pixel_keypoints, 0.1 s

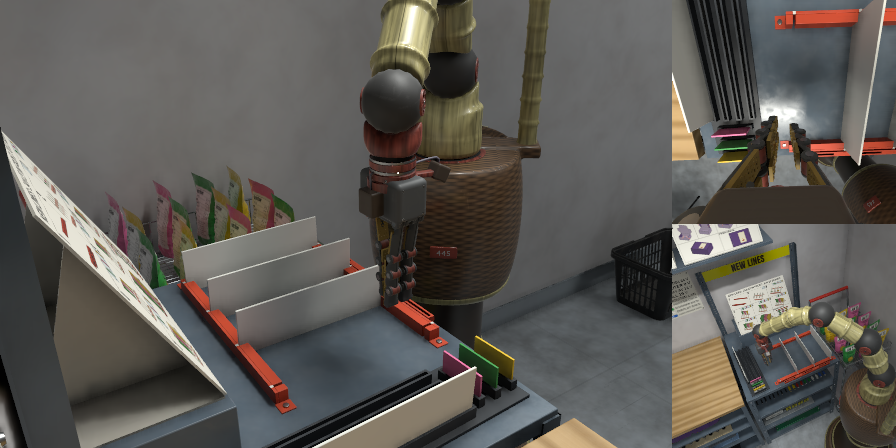R 83 93 935, 3 91 42, -53 -34 78, 17. Base. Camera 600, -3 -92 -40

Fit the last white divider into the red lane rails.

R571505442578629442561613444 B500500500
